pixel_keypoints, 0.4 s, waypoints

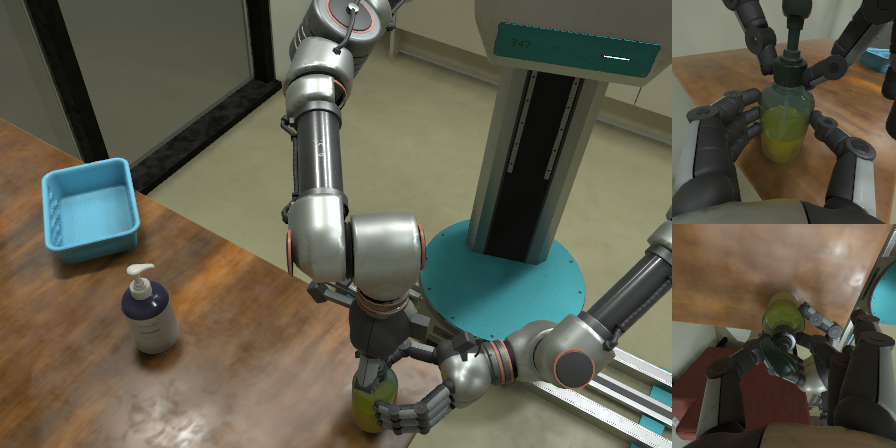R 54 188 853, 1 69 72, 37 -67 64, 24, tips 0 -22 144, 23 80 144, 0 19 146, -23 80 144. L 64 228 895, -97 24 2, -16 -71 69, 54, tips 0 38 144, 23 -34 146, 0 -34 146, -23 -33 147. Base. Camera 871, 0 -69 -72

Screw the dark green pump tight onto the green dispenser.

R543632502528733503551695500t500498500i500502500m500503501r500502500 L630716500542718494550774505t500472493i500517496m500516497r500515496 B500500500
